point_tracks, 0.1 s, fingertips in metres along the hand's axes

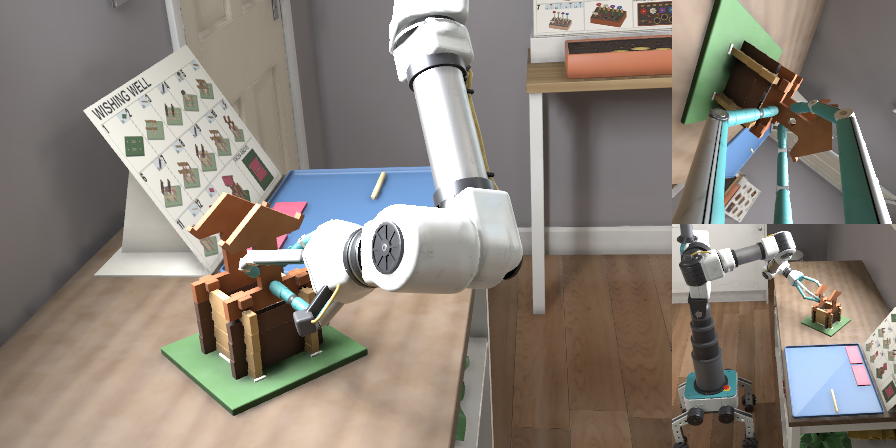R -75 56 1072, -52 11 85, -31 -95 -6, 25, tips 0 -17 198, 18 7 199, -18 7 199. Base. Camera 1383, -10 -92 -38
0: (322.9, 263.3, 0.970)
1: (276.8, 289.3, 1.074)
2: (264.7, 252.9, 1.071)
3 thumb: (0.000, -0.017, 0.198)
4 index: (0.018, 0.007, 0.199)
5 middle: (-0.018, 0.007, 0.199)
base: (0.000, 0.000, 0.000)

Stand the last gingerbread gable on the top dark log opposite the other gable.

0: (323.1, 264.8, 0.971)
1: (275.0, 285.0, 1.074)
2: (266.9, 260.7, 1.072)
4 index: (0.010, 0.006, 0.197)
5 middle: (-0.011, 0.006, 0.197)
